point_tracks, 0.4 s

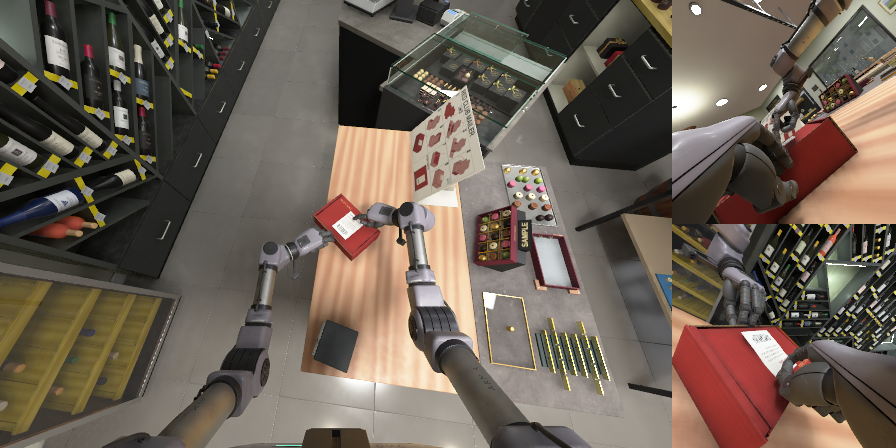R 129 0 879, -21 29 93, -86 -51 -3, 0, tips 33 78 95, 26 107 123, 5 40 64, -11 38 59, -27 36 54. L -29 68 863, 55 0 83, -65 62 43, 15, tips 15 -31 124, 22 -62 125, 5 -61 124, -11 -40 66, -27 -38 59. Base. Head 0 66. Camera 1748, 0 -41 -91
0: (379.9, 212.7, 0.767)
1: (370.1, 224.3, 0.879)
2: (365.7, 221.7, 0.878)
3: (0.033, 0.078, 0.095)
4: (0.026, 0.107, 0.123)
5: (0.005, 0.040, 0.064)
6: (-0.011, 0.038, 0.059)
7: (-0.027, 0.036, 0.054)
10: (306.9, 242.9, 0.763)
11: (324.5, 243.4, 0.870)
12: (330.3, 238.0, 0.855)
13: (0.015, -0.031, 0.124)
14: (0.022, -0.062, 0.125)
15: (0.005, -0.061, 0.124)
16: (-0.011, -0.040, 0.066)
17: (-0.027, -0.038, 0.059)
base: (0.000, 0.000, 0.000)
head: (0.001, 1.153)

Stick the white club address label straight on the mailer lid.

0: (374.8, 218.1, 0.764)
1: (366.2, 229.6, 0.876)
2: (361.8, 227.0, 0.876)
4: (0.025, 0.097, 0.125)
10: (306.8, 243.3, 0.763)
11: (324.3, 243.8, 0.870)
12: (330.3, 238.4, 0.855)
13: (0.016, -0.032, 0.124)
14: (0.022, -0.061, 0.125)
15: (0.005, -0.062, 0.125)
16: (-0.012, -0.040, 0.066)
head: (-0.001, 1.153)
